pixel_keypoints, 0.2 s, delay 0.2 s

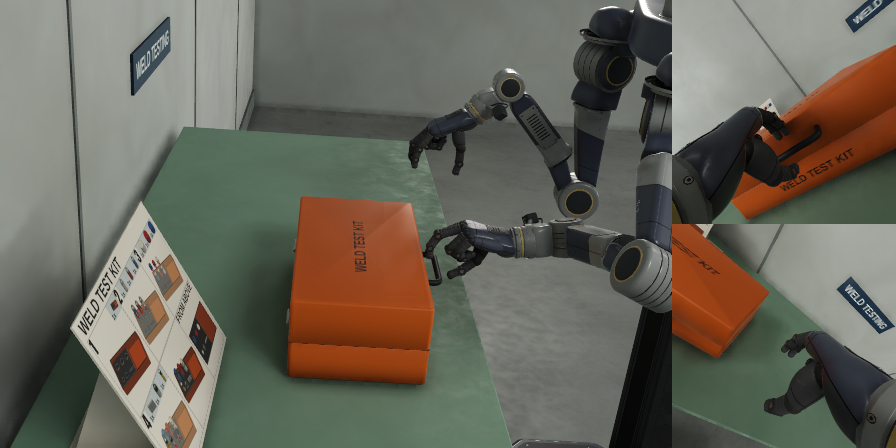R 224 -132 1928, -20 90 39, -98 -18 -9, 80, tips 15 -1 124, 24 94 125, 6 94 125, -10 40 66, -22 39 59. L 205 73 1646, -73 63 27, 68 67 29, 47, tips 15 -16 124, 24 -78 125, 6 -78 125, -10 -40 66, -22 -39 59. Base. Camera 837, 7 -91 -40

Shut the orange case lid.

R611336500t500500500i500500500m500500500r500500500l500500500 L667465481640554485603509481t500516500i500485500m500485500r500500499l500500500 B500500500
